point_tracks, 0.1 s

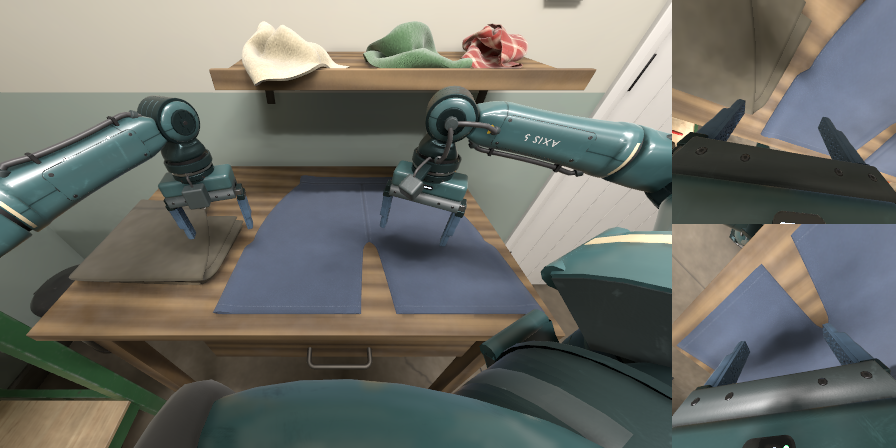R 147 10 474, -4 76 65, -91 -30 29, 103. L -233 6 501, 5 76 65, 98 -18 13, 103. Base. Head -27 43. Camera 1215, 0 -73 -68
0: (430.5, 171.7, 0.396)
1: (445.9, 238.2, 0.456)
2: (381.1, 218.6, 0.492)
10: (194.2, 172.6, 0.424)
11: (250.4, 220.4, 0.509)
12: (187.1, 231.3, 0.493)
base: (0.000, 0.000, 0.000)
head: (-0.470, 0.750)

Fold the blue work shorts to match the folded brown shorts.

0: (427.4, 175.0, 0.404)
1: (439.4, 242.8, 0.459)
2: (380.6, 218.2, 0.504)
10: (192.5, 175.3, 0.423)
11: (248.9, 221.6, 0.510)
12: (187.4, 235.7, 0.490)
